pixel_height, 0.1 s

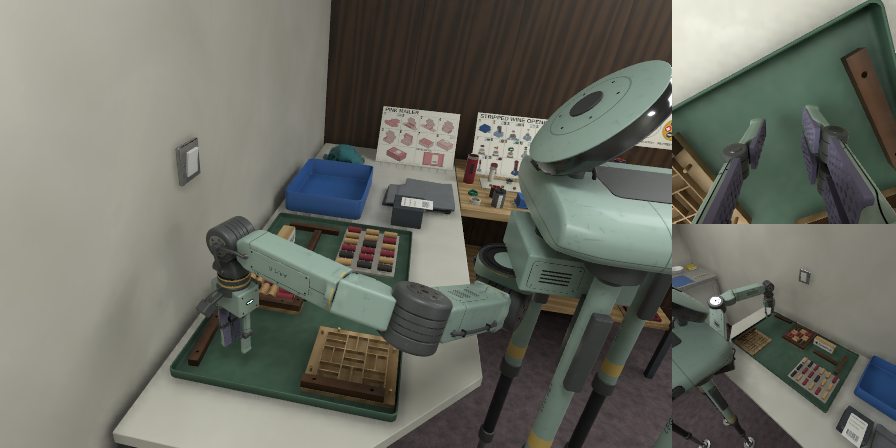R -165 661 714, 1 100 1, -79 1 62, 33. Base. Camera 741, 3 46 89, 100 -6 0

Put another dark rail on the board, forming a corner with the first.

R217333080499475501500 B500500500
